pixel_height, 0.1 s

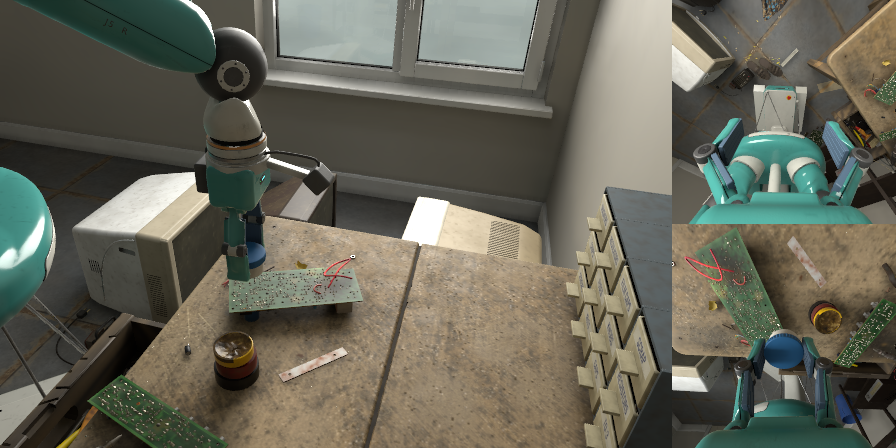R -100 390 538, 0 100 1, -19 1 -98, 46. L -254 222 927, 0 100 0, 49 0 -87, 96. Camera 512, 1 54 84, 100 -2 0

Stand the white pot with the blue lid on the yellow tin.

R234280123499500500497 L179034289500500500500
